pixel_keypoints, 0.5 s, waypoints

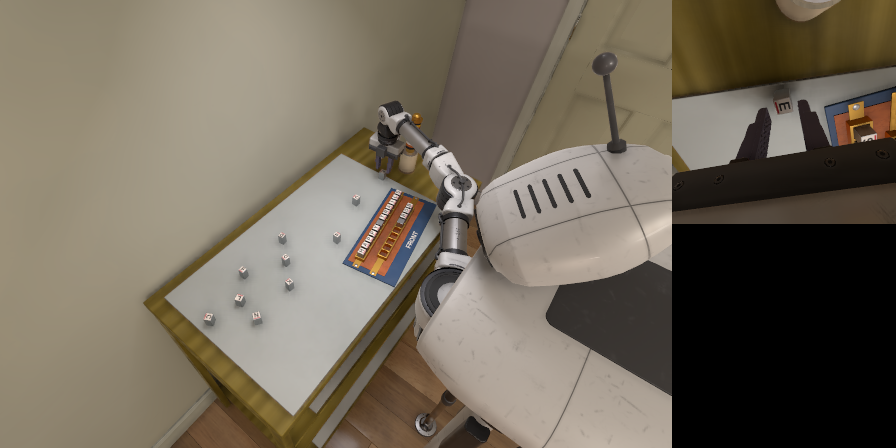R 171 -204 1359, -1 64 76, 83 43 -35, 33. Base. Camera 967, 1 -65 -76

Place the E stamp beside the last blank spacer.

R549381514543419509548422517 B500500500
